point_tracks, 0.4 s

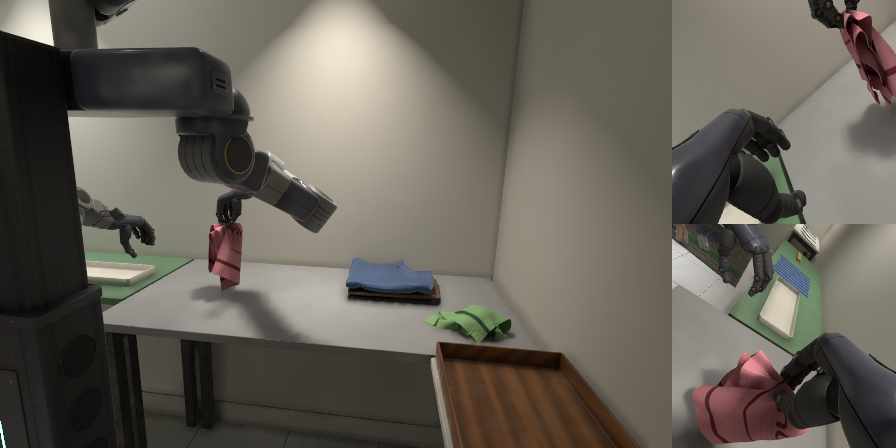R -341 5 1183, -15 96 23, -96 -19 19, 0, tips 15 45 121, 18 60 125, 5 59 125, -13 53 121, -28 55 110. L -576 69 1109, 10 85 51, -33 51 -79, 49, tips 15 -15 124, 21 -79 125, 4 -79 125, -12 -79 122, -28 -81 110. Base. Camera 1259, 2 -98 -21
0: (230.3, 187.1, 1.155)
1: (230.1, 225.1, 1.181)
2: (224.3, 223.8, 1.185)
3: (0.015, 0.045, 0.121)
4: (0.018, 0.060, 0.125)
5: (0.005, 0.059, 0.125)
6: (-0.013, 0.053, 0.121)
7: (-0.028, 0.055, 0.110)
10: (125.0, 211.2, 1.048)
11: (132.0, 253.2, 1.082)
12: (149.2, 240.0, 1.136)
13: (0.015, -0.015, 0.124)
14: (0.021, -0.079, 0.125)
15: (0.004, -0.079, 0.125)
16: (-0.012, -0.079, 0.122)
17: (-0.028, -0.081, 0.110)
base: (0.000, 0.000, 0.000)

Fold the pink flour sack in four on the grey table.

0: (230.1, 186.9, 1.156)
1: (230.0, 224.9, 1.182)
2: (224.2, 223.7, 1.185)
3: (0.019, 0.070, 0.107)
4: (0.020, 0.039, 0.116)
5: (0.005, 0.047, 0.120)
10: (125.0, 211.2, 1.048)
11: (132.0, 253.1, 1.082)
12: (149.2, 240.0, 1.136)
13: (0.015, -0.014, 0.124)
15: (0.004, -0.078, 0.125)
16: (-0.013, -0.079, 0.122)
